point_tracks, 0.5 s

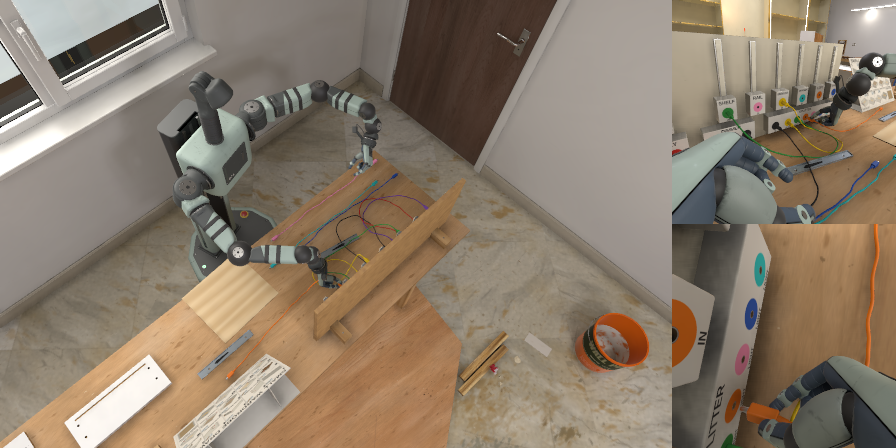R 12 239 1963, 86 31 40, -50 60 62, 3, tips 13 28 104, 14 49 105, 5 38 53, -8 36 47. L 72 -223 2053, -71 63 33, -50 -77 40, 15, tips 13 -20 104, 12 -59 105, 5 -37 62, -8 -34 55. Base. Camera 1892, 5 -48 -88
0: (311.3, 275.2, 1.916)
1: (339.4, 281.7, 1.956)
2: (336.5, 284.7, 1.970)
3: (0.013, 0.028, 0.104)
4: (0.014, 0.049, 0.105)
5: (0.005, 0.038, 0.053)
6: (-0.008, 0.036, 0.047)
10: (373.4, 149.8, 2.014)
11: (350.1, 166.2, 2.060)
12: (354.4, 172.4, 2.046)
13: (0.013, -0.020, 0.104)
14: (0.012, -0.059, 0.105)
15: (0.005, -0.037, 0.062)
16: (-0.008, -0.034, 0.055)
base: (0.000, 0.000, 0.000)

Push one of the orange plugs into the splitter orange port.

0: (313.2, 275.7, 1.915)
1: (340.9, 283.3, 1.956)
2: (338.2, 285.9, 1.969)
3: (0.014, 0.036, 0.102)
4: (0.015, 0.040, 0.102)
10: (373.5, 149.8, 2.014)
11: (350.1, 166.2, 2.060)
12: (354.5, 172.4, 2.046)
13: (0.012, -0.020, 0.105)
15: (0.005, -0.037, 0.063)
